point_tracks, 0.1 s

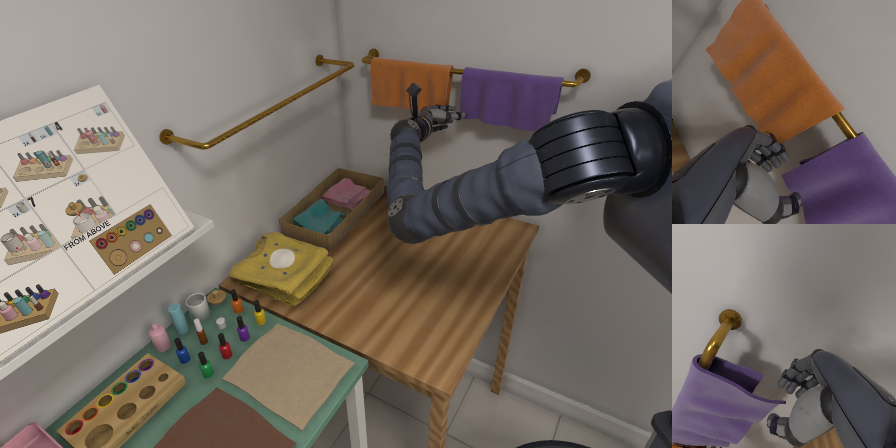R 536 -227 1142, -65 -38 66, 75 -21 62, 35, tips 15 22 124, 21 72 125, 4 71 125, -13 71 122, -28 74 109. L 321 -297 1255, 95 -15 26, 30 40 -87, 41, tips 15 -19 124, 21 -75 125, 4 -75 125, -12 -76 122, -28 -78 109. Base. Camera 858, -8 -81 -58
0: (605.5, 143.0, 1.064)
1: (549.6, 130.7, 1.126)
2: (560.0, 128.7, 1.159)
3: (0.015, 0.022, 0.124)
4: (0.021, 0.072, 0.125)
5: (0.004, 0.071, 0.125)
6: (-0.013, 0.071, 0.122)
7: (-0.028, 0.074, 0.109)
10: (414.0, 116.0, 1.224)
11: (460.9, 114.2, 1.228)
12: (449.1, 109.7, 1.281)
13: (0.015, -0.019, 0.124)
14: (0.021, -0.075, 0.125)
15: (0.004, -0.075, 0.125)
16: (-0.012, -0.076, 0.122)
17: (-0.028, -0.078, 0.109)
base: (0.000, 0.000, 0.000)

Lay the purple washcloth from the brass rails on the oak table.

0: (603.1, 142.4, 1.067)
1: (547.5, 130.2, 1.129)
2: (557.9, 128.2, 1.163)
5: (0.004, 0.072, 0.125)
10: (416.1, 115.2, 1.229)
11: (463.0, 113.5, 1.232)
12: (451.5, 109.1, 1.285)
13: (0.015, -0.018, 0.124)
17: (-0.027, -0.078, 0.109)
